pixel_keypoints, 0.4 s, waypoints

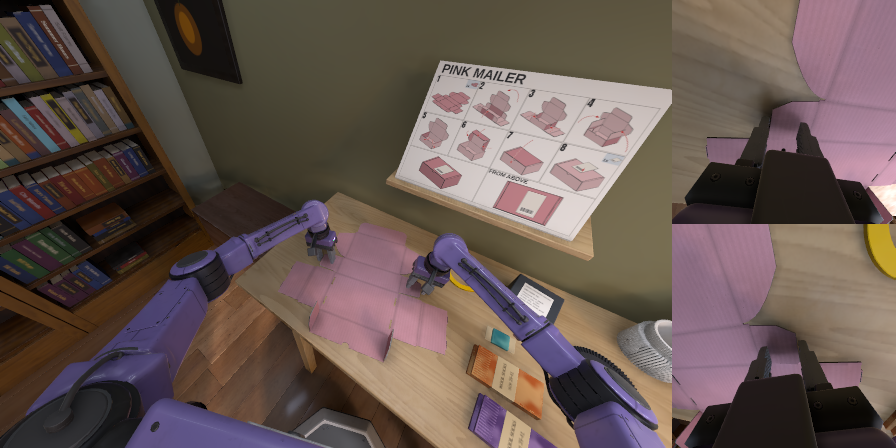R 263 203 752, -15 65 74, 92 37 -13, 41. L -35 121 833, 14 74 66, 92 14 -36, 40. Base. Camera 707, 0 -70 -71

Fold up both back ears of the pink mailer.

R598567508571589507589600509 L481515511496553508481548509 B500500500
